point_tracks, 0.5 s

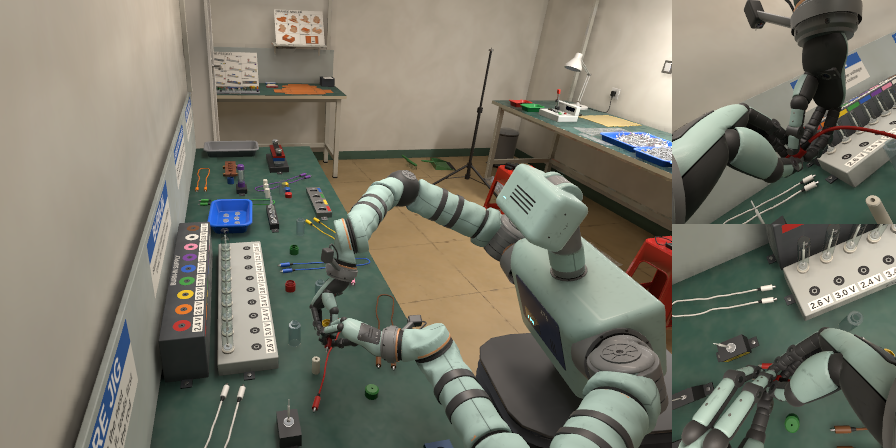R -15 219 899, 16 90 -41, -67 41 62, 6, tips 13 28 104, 21 46 106, 6 47 105. L -11 226 885, -64 42 64, 73 59 34, 8, tips 13 -28 105, 21 -48 106, 5 -48 105. Base. Camera 747, 5 -89 -45
0: (318.6, 276.5, 0.948)
1: (332.0, 332.3, 0.891)
2: (323.3, 335.6, 0.907)
3: (0.013, 0.028, 0.104)
4: (0.021, 0.046, 0.106)
5: (0.006, 0.047, 0.105)
10: (372.3, 321.7, 0.808)
11: (334.5, 342.8, 0.890)
12: (324.1, 335.6, 0.880)
13: (0.013, -0.028, 0.105)
14: (0.021, -0.048, 0.106)
15: (0.005, -0.048, 0.105)
base: (0.000, 0.000, 0.000)

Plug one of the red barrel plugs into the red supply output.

0: (318.6, 276.5, 0.947)
1: (331.0, 332.7, 0.892)
2: (324.3, 335.2, 0.905)
3: (0.014, 0.037, 0.102)
4: (0.019, 0.040, 0.104)
5: (0.005, 0.044, 0.104)
10: (372.2, 321.8, 0.809)
11: (336.4, 344.2, 0.892)
12: (322.1, 334.3, 0.879)
13: (0.013, -0.022, 0.105)
14: (0.021, -0.055, 0.106)
15: (0.005, -0.054, 0.105)
